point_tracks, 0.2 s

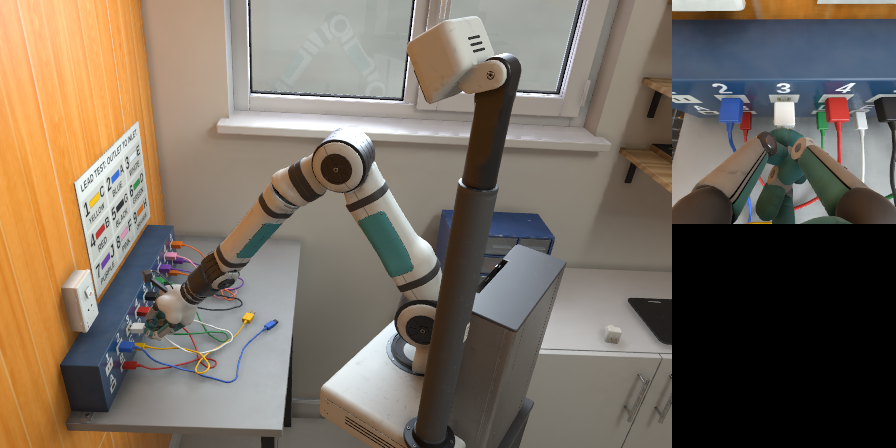R -444 248 1272, -74 59 32, 54 25 81, 10, tips 0 24 107, -22 9 81, 5 4 138, 5 -8 128, -5 -4 138. Base. Camera 944, 5 -88 -48
0: (180.6, 300.4, 1.234)
1: (142.3, 327.2, 1.260)
2: (152.8, 328.3, 1.284)
3: (0.000, 0.024, 0.107)
4: (-0.022, 0.009, 0.081)
5: (0.005, 0.004, 0.138)
6: (0.005, -0.008, 0.128)
7: (-0.005, -0.004, 0.138)
base: (0.000, 0.000, 0.000)

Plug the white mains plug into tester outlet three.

0: (179.1, 300.1, 1.233)
1: (139.0, 326.6, 1.256)
2: (152.9, 328.1, 1.288)
3: (0.000, 0.028, 0.100)
4: (-0.020, 0.007, 0.094)
5: (-0.007, -0.010, 0.123)
6: (0.009, -0.012, 0.122)
7: (0.012, 0.004, 0.122)
